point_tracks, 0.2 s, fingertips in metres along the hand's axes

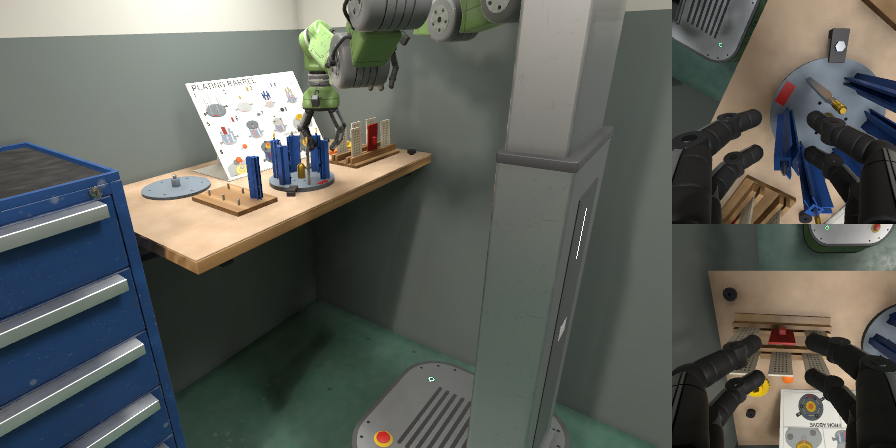R 135 -416 1309, 3 92 40, -61 33 -72, 38, tips 18 -27 147, 18 27 146, -18 27 147, -18 -27 146. L -34 -212 1162, 3 91 40, -99 -4 16, 39, tips 18 27 146, 18 -27 147, -18 -27 147, -18 27 146. Base. Camera 1179, -4 -92 -40
0: (380.4, 40.2, 1.261)
1: (385.2, 82.7, 1.329)
2: (374.8, 84.8, 1.288)
3 thumb: (0.018, -0.027, 0.147)
4 index: (0.018, 0.027, 0.146)
5 middle: (-0.018, 0.027, 0.147)
6 ring: (-0.018, -0.027, 0.146)
10: (320.0, 96.4, 1.113)
11: (311.4, 143.0, 1.166)
12: (333.1, 143.1, 1.157)
13 thumb: (0.018, 0.027, 0.146)
14 index: (0.018, -0.027, 0.147)
15 middle: (-0.018, -0.027, 0.147)
16 ring: (-0.018, 0.027, 0.146)
base: (0.000, 0.000, 0.000)

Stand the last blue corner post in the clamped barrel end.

6 ring: (-0.018, -0.027, 0.147)
10: (319.7, 90.5, 1.107)
11: (311.2, 137.6, 1.161)
12: (332.6, 137.7, 1.151)
13 thumb: (0.018, 0.028, 0.146)
15 middle: (-0.018, -0.027, 0.146)
16 ring: (-0.018, 0.028, 0.147)
